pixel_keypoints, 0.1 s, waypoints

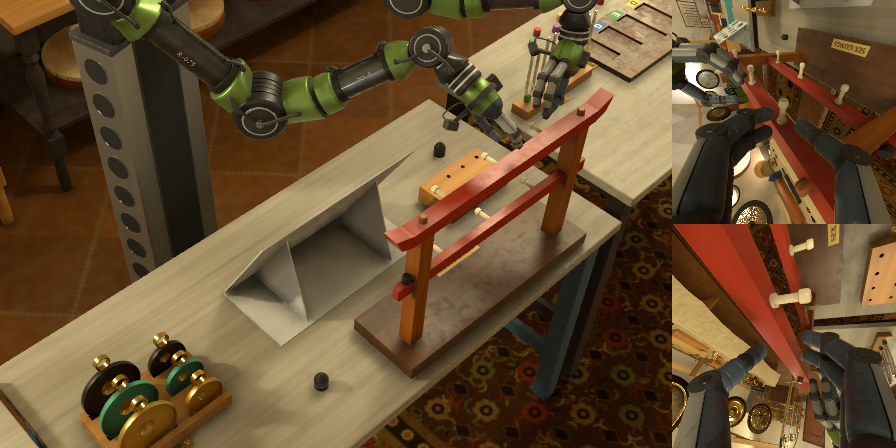R 327 -166 1790, 55 56 62, -44 -44 78, 38, tips 0 -28 145, 12 27 146, -12 28 146. L 420 -234 1887, -42 90 -15, 40 32 86, 24, tips 0 21 145, 12 -20 146, -12 -20 146. Base. Camera 1587, 1 -69 -72

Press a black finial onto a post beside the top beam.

R584325501622394504618357500t500498501i500501500m500501500 L730225509714310509708293507t500500500i500499500m500500500 B500500500
